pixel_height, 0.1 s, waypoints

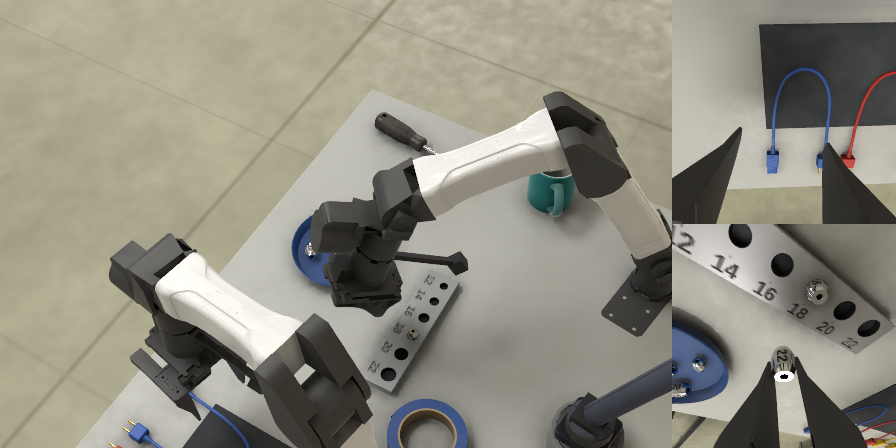R -5 1222 775, -29 95 -8, 27 0 -96, 21. L -222 1163 603, 0 100 -3, -71 -3 -71, 75. Camera 1282, -4 80 60, 100 6 0

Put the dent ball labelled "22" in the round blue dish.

R369271060500502500498 L218394119
